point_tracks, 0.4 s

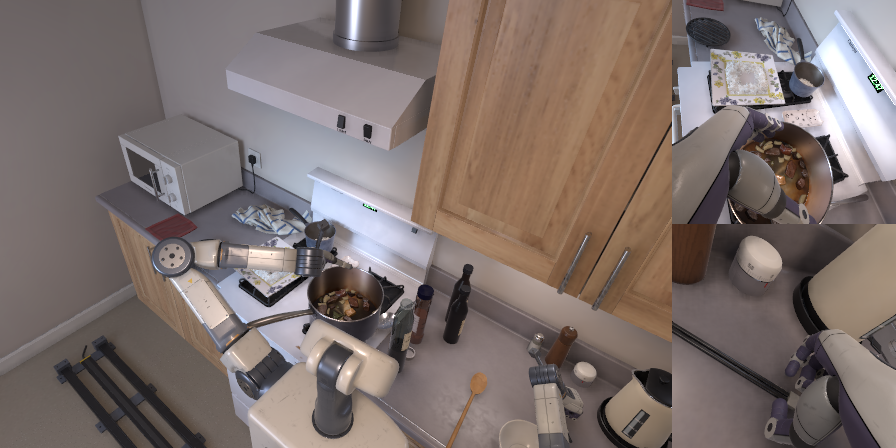R 671 565 1321, -2 79 61, 100 -1 5, 15, tips 17 25 107, 17 68 108, 6 43 74, -10 40 66, -22 39 59. L -3 112 1304, 67 26 69, 67 18 -72, 96, tips 15 12 123, 21 -106 124, 4 -106 125, -13 -107 122, -28 -104 102. Base. Camera 2145, 4 -79 -61
0: (569.9, 387.0, 1.248)
1: (550.2, 409.3, 1.320)
2: (561.6, 409.0, 1.322)
3: (0.017, 0.025, 0.107)
4: (0.017, 0.068, 0.108)
5: (0.006, 0.043, 0.074)
6: (-0.010, 0.040, 0.066)
7: (-0.022, 0.039, 0.059)
10: (305.2, 252.0, 1.221)
11: (347.5, 265.3, 1.262)
12: (321.5, 255.9, 1.346)
13: (0.015, 0.012, 0.123)
14: (0.021, -0.106, 0.124)
15: (0.004, -0.106, 0.125)
16: (-0.013, -0.107, 0.122)
17: (-0.028, -0.104, 0.102)
base: (0.000, 0.000, 0.000)

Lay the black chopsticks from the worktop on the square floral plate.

0: (567.7, 391.1, 1.258)
1: (548.3, 413.0, 1.330)
2: (559.7, 412.7, 1.332)
6: (-0.010, 0.040, 0.067)
10: (305.2, 251.9, 1.221)
11: (347.5, 265.3, 1.262)
12: (321.5, 255.9, 1.346)
